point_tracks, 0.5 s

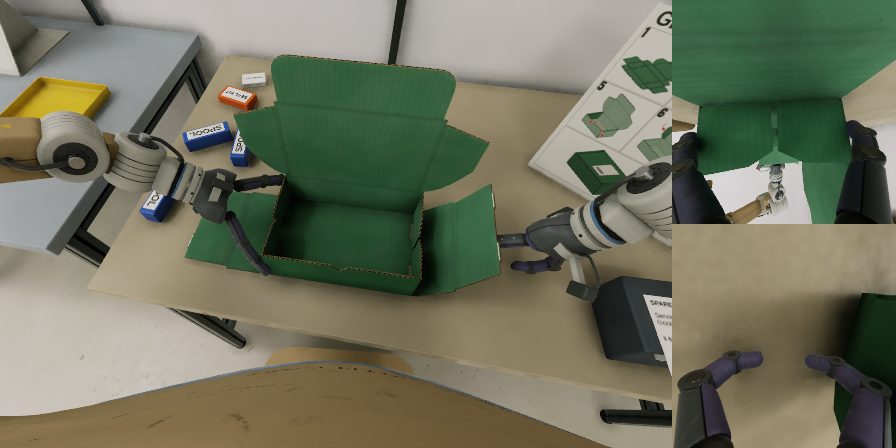R 272 65 528, -32 39 86, -93 -28 -22, 43, tips 0 -30 130, 0 30 130. L -97 -9 565, 81 34 48, 9 -88 46, 126, tips 0 78 143, 0 -99 131. Base. Head 4 60. Camera 1322, 0 -50 -87
0: (565.6, 236.4, 0.425)
1: (512.4, 266.5, 0.535)
2: (481.5, 256.9, 0.521)
3: (0.000, -0.030, 0.130)
4: (0.000, 0.030, 0.130)
10: (214.4, 192.5, 0.508)
11: (287.5, 184.5, 0.599)
12: (273.4, 256.1, 0.532)
13: (0.000, 0.078, 0.143)
14: (0.000, -0.099, 0.131)
base: (0.000, 0.000, 0.000)
head: (0.067, 1.045)

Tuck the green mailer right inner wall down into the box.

0: (516.2, 231.5, 0.431)
1: (467.4, 260.5, 0.542)
2: (438.0, 249.8, 0.523)
4: (0.000, 0.030, 0.131)
10: (214.1, 192.8, 0.509)
11: (287.2, 184.9, 0.600)
12: (272.9, 256.3, 0.533)
13: (0.000, 0.067, 0.147)
14: (0.000, -0.091, 0.137)
